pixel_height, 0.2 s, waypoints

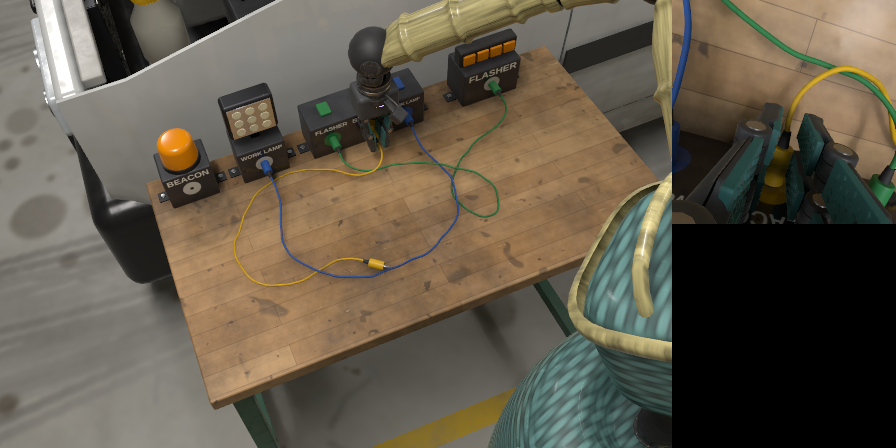R -15 1094 971, -2 100 5, -93 0 -36, 15. Base. Camera 1148, -7 82 57, 100 9 0

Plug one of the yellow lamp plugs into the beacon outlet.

R375134056499500499485 B500500500
